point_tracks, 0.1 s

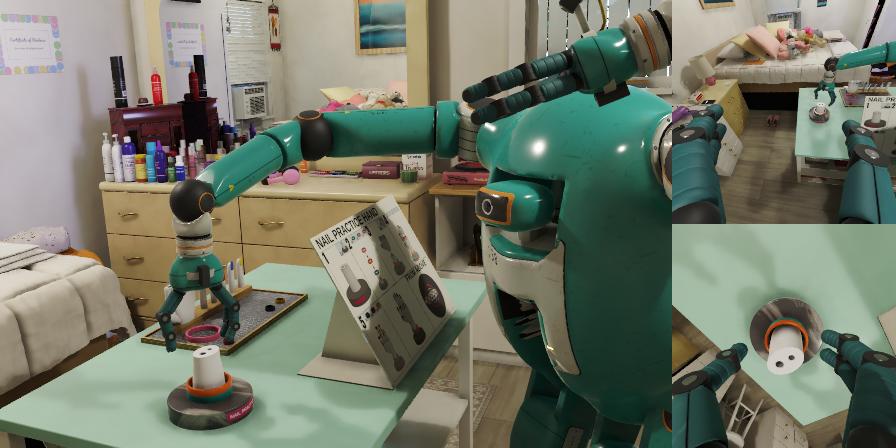R -231 191 1171, 1 98 21, 85 -12 51, 81, tips 0 -50 146, 12 48 146, -12 49 146. L 163 -123 735, -88 35 32, 31 -8 95, 126, tips 0 75 145, 12 -74 147, -12 -74 147. Base. Camera 564, -5 -97 -23
0: (195.0, 267.6, 1.146)
1: (169.8, 341.9, 1.145)
2: (226.8, 329.9, 1.196)
3: (0.000, -0.050, 0.146)
4: (0.012, 0.048, 0.146)
5: (-0.012, 0.049, 0.146)
10: (601.6, 60.2, 0.697)
11: (494.6, 112.2, 0.804)
12: (480.7, 102.0, 0.666)
13: (0.000, 0.075, 0.145)
14: (0.012, -0.074, 0.147)
15: (-0.012, -0.074, 0.147)
base: (0.000, 0.000, 0.000)

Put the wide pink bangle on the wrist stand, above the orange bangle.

0: (191.2, 264.1, 1.168)
1: (163.2, 335.1, 1.172)
2: (222.5, 327.8, 1.211)
4: (0.012, 0.049, 0.146)
10: (601.2, 60.2, 0.697)
11: (494.3, 112.1, 0.805)
12: (480.3, 101.7, 0.666)
